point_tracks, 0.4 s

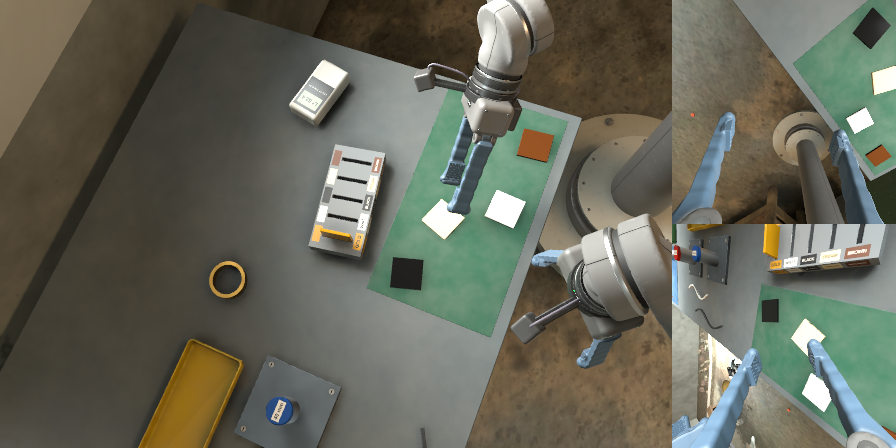R 182 -52 900, -18 79 59, 1 -60 80, 62. L 302 108 774, 14 28 95, -31 -90 31, 124. Camera 962, -14 -28 -95
0: (480.9, 117.4, 0.829)
1: (459.6, 203.8, 0.867)
2: (451.5, 173.8, 0.932)
10: (592.7, 290.8, 0.659)
11: (543.8, 255.6, 0.796)
12: (591.8, 360.0, 0.752)

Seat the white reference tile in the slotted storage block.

0: (537.1, 118.9, 0.862)
1: (527.1, 201.7, 0.908)
2: (484.9, 174.6, 0.950)
10: (592.7, 290.8, 0.659)
11: (543.9, 255.7, 0.796)
12: (591.8, 360.1, 0.752)
